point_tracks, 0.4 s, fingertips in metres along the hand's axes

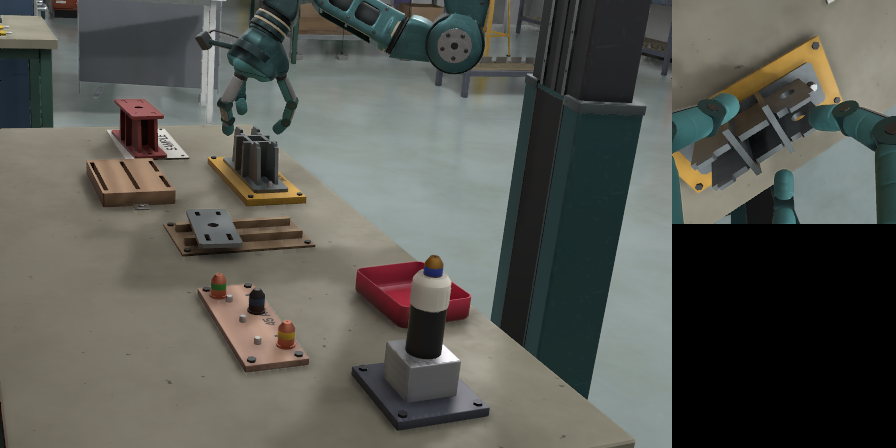R -147 -177 1526, -21 78 58, 59 -38 72, 69, tips 0 -48 153, 27 15 149, -44 25 153. Base. Camera 461, 8 -94 -33
0: (258.6, 52.9, 1.455)
1: (229.2, 125.1, 1.494)
2: (264.4, 109.3, 1.558)
3 thumb: (0.000, -0.048, 0.153)
4 index: (0.027, 0.015, 0.149)
5 middle: (-0.044, 0.025, 0.153)
base: (0.000, 0.000, 0.000)

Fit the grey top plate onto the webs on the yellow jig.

0: (254.8, 56.4, 1.380)
1: (224.1, 137.9, 1.387)
2: (254.2, 119.3, 1.481)
3 thumb: (0.000, -0.053, 0.153)
4 index: (0.044, 0.026, 0.152)
5 middle: (-0.046, 0.026, 0.152)
